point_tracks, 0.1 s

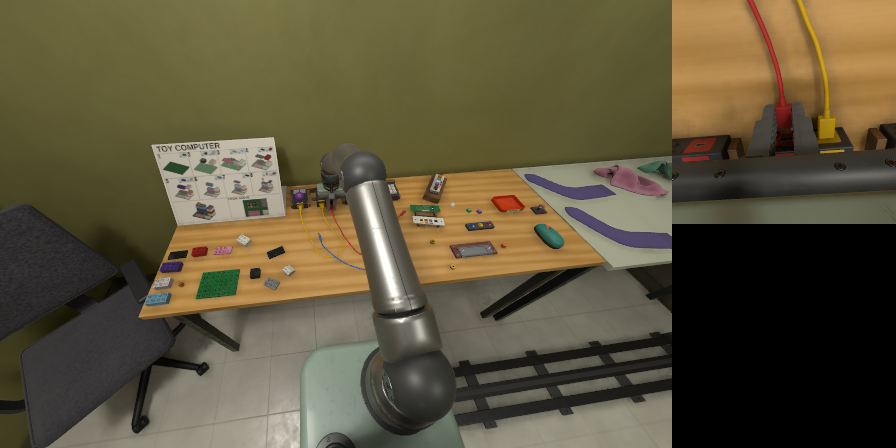R -19 -74 981, 0 64 77, -99 9 -8, 14. Base. Head -6 50. Camera 729, 0 -64 -77
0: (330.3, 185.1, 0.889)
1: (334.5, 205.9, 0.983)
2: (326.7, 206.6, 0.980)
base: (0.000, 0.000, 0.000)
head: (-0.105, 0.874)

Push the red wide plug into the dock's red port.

0: (330.1, 184.2, 0.893)
1: (332.7, 205.0, 0.986)
2: (328.2, 205.4, 0.985)
